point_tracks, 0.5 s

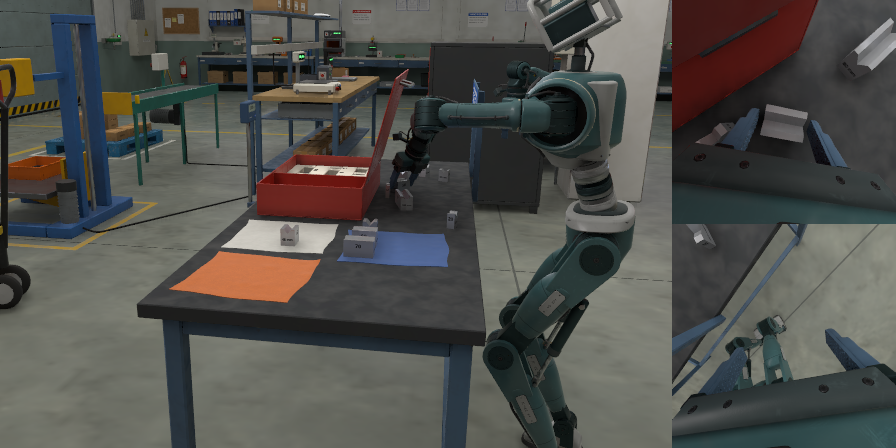R 606 -309 2222, 0 96 27, 70 -20 69, 110. L 215 -134 2143, -27 71 65, 85 -15 51, 68. Base. Camera 503, 1 -96 -28
0: (515.6, 96.4, 2.189)
1: (503.1, 134.1, 2.177)
2: (522.4, 130.3, 2.267)
10: (413.0, 153.8, 2.065)
11: (410.8, 180.7, 2.166)
12: (389.6, 183.8, 2.121)
base: (0.000, 0.000, 0.000)

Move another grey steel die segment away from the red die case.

0: (515.6, 96.5, 2.189)
1: (503.1, 134.2, 2.177)
2: (522.4, 130.3, 2.267)
10: (411.6, 156.4, 2.070)
11: (404.6, 183.7, 2.161)
12: (393.1, 185.4, 2.136)
